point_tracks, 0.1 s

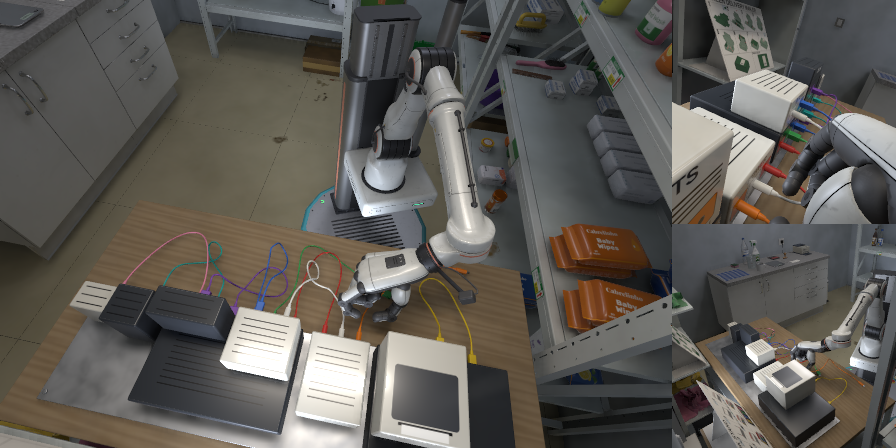R 66 214 755, -25 79 56, -97 -20 -15, 12, tips 24 43 155, 25 91 157, 9 61 105, -14 57 94, -31 55 85. Base. Camera 810, 5 -57 -82
0: (381.4, 280.3, 0.688)
1: (370.7, 318.0, 0.757)
2: (357.2, 315.7, 0.752)
3: (0.024, 0.043, 0.155)
4: (0.025, 0.091, 0.157)
5: (0.009, 0.061, 0.105)
6: (-0.014, 0.057, 0.094)
7: (-0.031, 0.055, 0.085)
base: (0.000, 0.000, 0.000)

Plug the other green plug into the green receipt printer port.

0: (379.2, 270.3, 0.694)
1: (372.8, 308.7, 0.764)
2: (359.4, 308.6, 0.757)
4: (0.024, 0.091, 0.156)
5: (0.009, 0.062, 0.105)
7: (-0.030, 0.056, 0.085)
